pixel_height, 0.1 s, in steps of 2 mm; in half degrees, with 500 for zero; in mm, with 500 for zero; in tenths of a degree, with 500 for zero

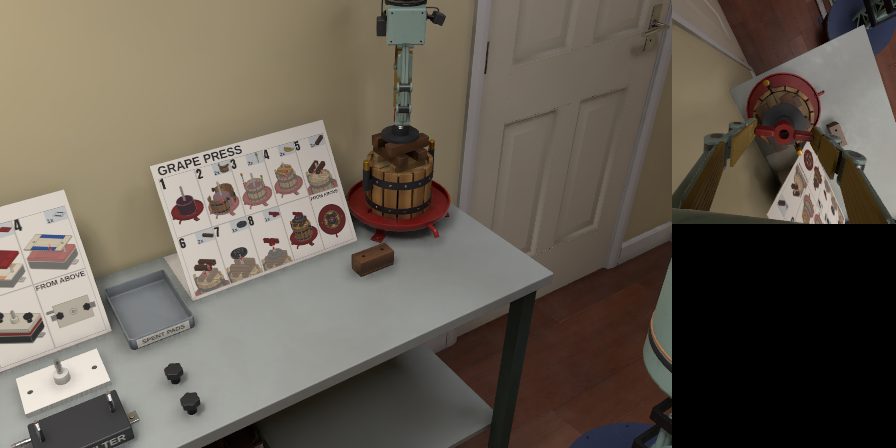R 138 621 1436, -1 100 -1, -3 -1 -100, 95. Base. Camera 1680, -1 55 84, 100 2 0

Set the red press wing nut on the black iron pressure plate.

R401106530500500500525 B500500500
